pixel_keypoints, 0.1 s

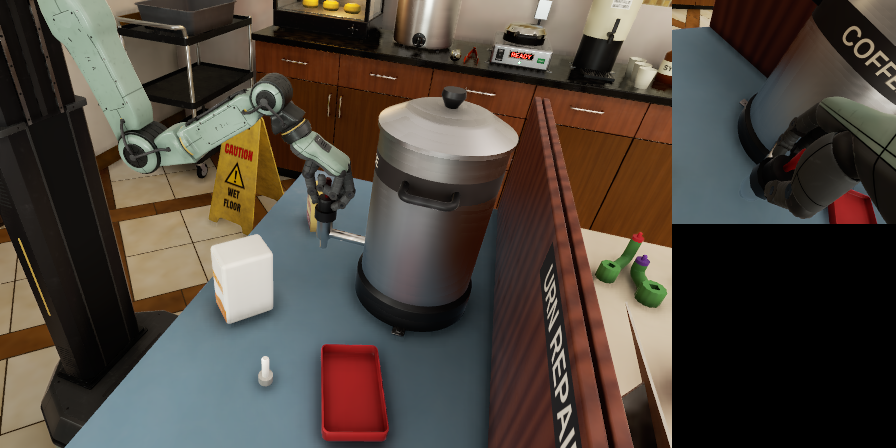R -22 -57 1019, -8 82 56, 98 18 -12, 28, tips 21 32 148, 32 79 149, 7 79 150, -13 49 72. Camera 726, 7 -82 -56

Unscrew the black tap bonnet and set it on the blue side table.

R493388498482461494497460504t502538485i497481494m500482492r500501497
